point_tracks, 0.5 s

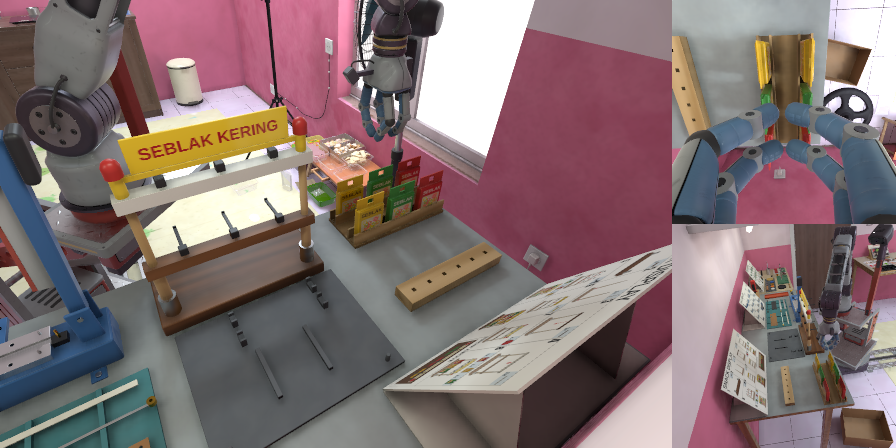R 94 -190 745, 0 77 64, -51 -55 66, 4, tips 18 -11 145, 18 9 144, -18 9 144, -18 -9 144. Base. Camera 572, 1 -77 -64
0: (386.5, 68.7, 0.668)
1: (384.8, 132.2, 0.737)
2: (377.7, 127.6, 0.753)
3: (0.018, -0.011, 0.145)
4: (0.018, 0.009, 0.144)
5: (-0.018, 0.009, 0.144)
6: (-0.018, -0.009, 0.144)
base: (0.000, 0.000, 0.000)

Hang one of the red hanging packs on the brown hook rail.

0: (411.6, 94.0, 0.785)
1: (409.7, 147.8, 0.850)
2: (399.9, 141.6, 0.873)
3: (0.018, -0.016, 0.147)
4: (0.018, 0.016, 0.147)
5: (-0.018, 0.016, 0.146)
6: (-0.018, -0.016, 0.146)
